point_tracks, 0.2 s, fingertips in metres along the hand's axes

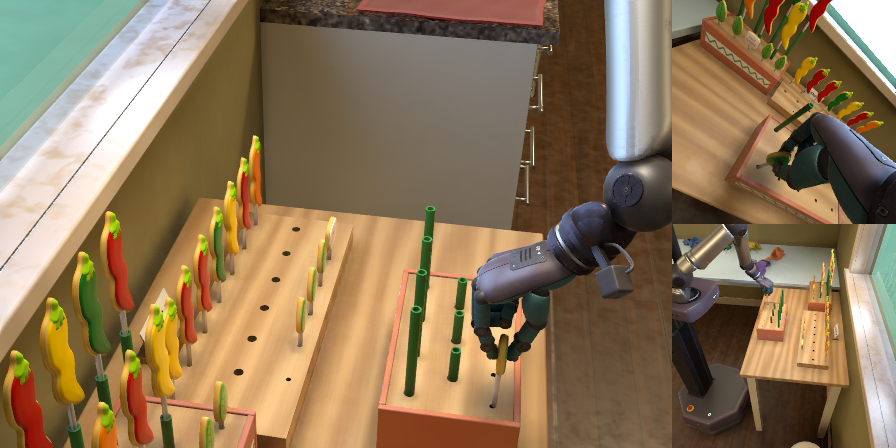R 182 137 1036, -1 83 56, -99 -11 13, 0, tips 15 36 124, 16 55 125, 6 44 68, -10 41 60, -22 40 54. Base. Camera 863, 2 -83 -56
0: (513.9, 259.6, 0.969)
1: (510.0, 349.2, 1.035)
2: (491.6, 346.9, 1.038)
3 thumb: (0.015, 0.036, 0.124)
4 index: (0.016, 0.055, 0.125)
5 middle: (0.006, 0.044, 0.068)
6 ring: (-0.010, 0.041, 0.060)
7 little: (-0.022, 0.040, 0.054)
base: (0.000, 0.000, 0.000)

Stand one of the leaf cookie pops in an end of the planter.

0: (512.9, 263.1, 0.972)
1: (509.1, 352.2, 1.038)
2: (490.7, 350.0, 1.041)
3 thumb: (0.016, 0.041, 0.123)
4 index: (0.017, 0.051, 0.124)
7 little: (-0.021, 0.040, 0.054)
